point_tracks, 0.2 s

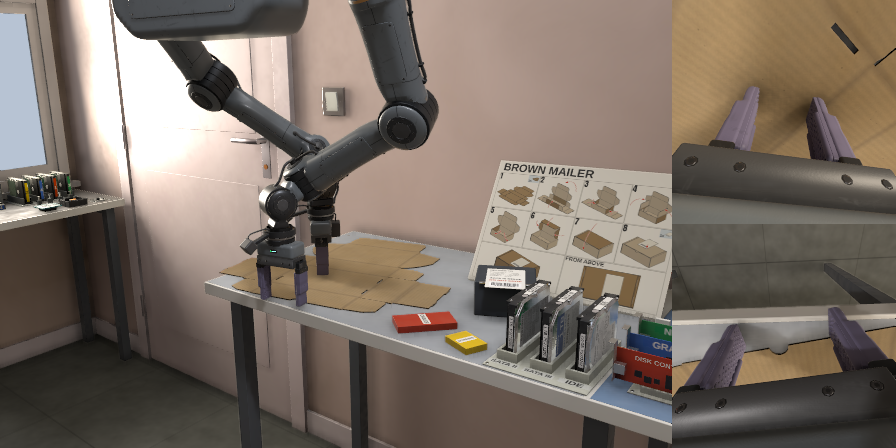R -115 157 1384, 3 97 23, -85 -9 52, 85. L -32 105 1577, 3 97 25, -1 -25 97, 50. Base. Camera 1307, -3 -97 -25
0: (279.4, 241.8, 1.357)
1: (302.1, 298.8, 1.356)
2: (263.4, 291.5, 1.411)
10: (320.0, 218.3, 1.547)
11: (322.1, 261.0, 1.611)
12: (321.7, 269.7, 1.544)
base: (0.000, 0.000, 0.000)

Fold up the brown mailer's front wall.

0: (279.6, 245.0, 1.358)
1: (302.3, 301.9, 1.358)
2: (263.6, 294.5, 1.413)
10: (320.1, 221.4, 1.549)
11: (322.2, 263.8, 1.613)
12: (321.8, 272.7, 1.545)
